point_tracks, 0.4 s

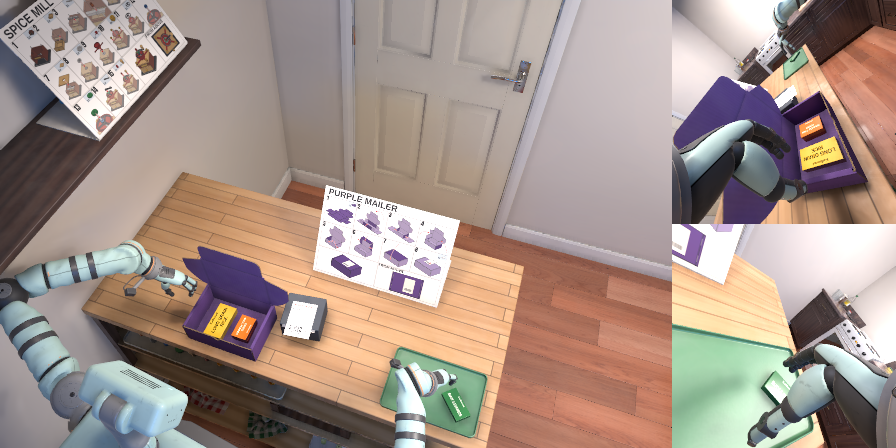R 265 441 1511, 1 60 80, 90 -34 25, 81, tips 13 -9 104, 18 87 105, 4 88 105. L -442 197 1599, 3 62 79, -100 8 -3, 40, tips 12 -13 104, 18 -65 105, 4 -66 105. Base. Camera 2446, -3 -62 -79
0: (439.5, 368.8, 1.415)
1: (417.0, 394.2, 1.498)
2: (449.0, 378.6, 1.524)
3: (0.013, -0.009, 0.104)
4: (0.018, 0.087, 0.105)
5: (0.004, 0.088, 0.105)
10: (169.1, 268.9, 1.504)
11: (169.6, 292.9, 1.598)
12: (190.6, 291.1, 1.599)
13: (0.012, -0.013, 0.104)
14: (0.018, -0.065, 0.105)
15: (0.004, -0.066, 0.105)
base: (0.000, 0.000, 0.000)

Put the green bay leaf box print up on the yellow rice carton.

0: (465.2, 377.4, 1.409)
1: (441.4, 401.8, 1.494)
2: (475.0, 388.8, 1.513)
3: (0.013, -0.008, 0.104)
4: (0.018, 0.088, 0.105)
5: (0.004, 0.087, 0.105)
10: (169.3, 268.8, 1.504)
11: (169.7, 292.9, 1.598)
12: (190.8, 291.1, 1.600)
14: (0.019, -0.065, 0.105)
